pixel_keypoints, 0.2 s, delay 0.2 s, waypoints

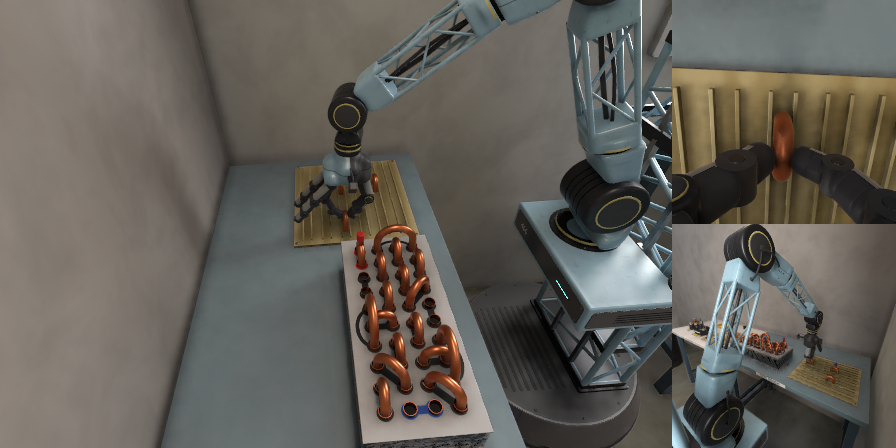R 23 -33 1003, -2 75 66, -100 3 -6, 9, tips 0 -18 175, 30 117 163, 0 15 177, -30 117 163. Base. Camera 694, -5 -75 -66

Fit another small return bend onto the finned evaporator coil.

R510383438512448442503448443t500513495i500487509m500482492r500487509 B500500500
